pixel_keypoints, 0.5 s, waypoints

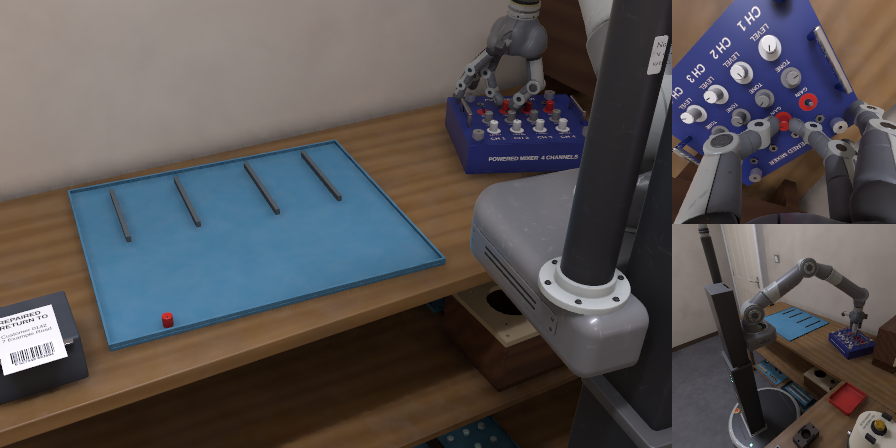R 350 -256 1588, -4 82 56, -80 -36 47, 10, tips 0 -18 176, 30 95 176, 0 16 178, -30 95 176. Base. Camera 1549, 0 -84 -55

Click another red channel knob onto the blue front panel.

R679228500678315499661308501t500497500i500500500m500503500r500500500 B500500500
